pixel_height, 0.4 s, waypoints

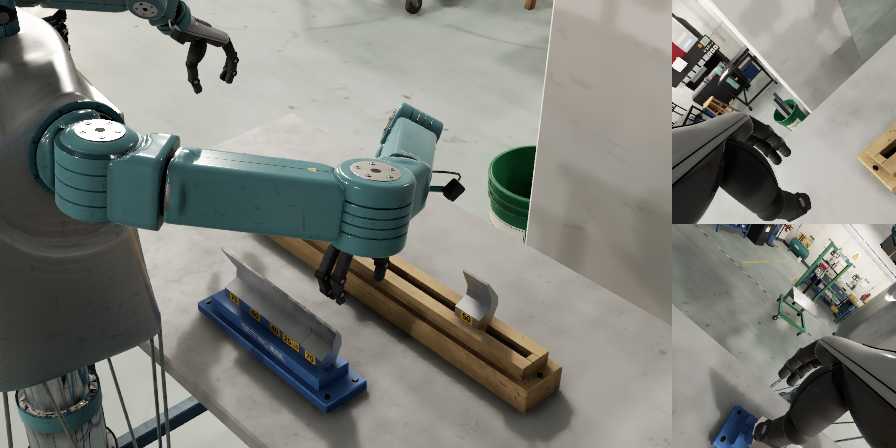R 25 892 1153, -1 100 -2, -76 -2 -65, 60, tips 15 9 125, 21 84 126, 5 84 125. L -234 869 1734, 0 100 0, -75 0 -66, 50, tips 15 -14 124, 21 -79 125, 4 -79 125. Base. Camera 1111, 0 57 82, 100 1 0

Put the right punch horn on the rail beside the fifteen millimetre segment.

done
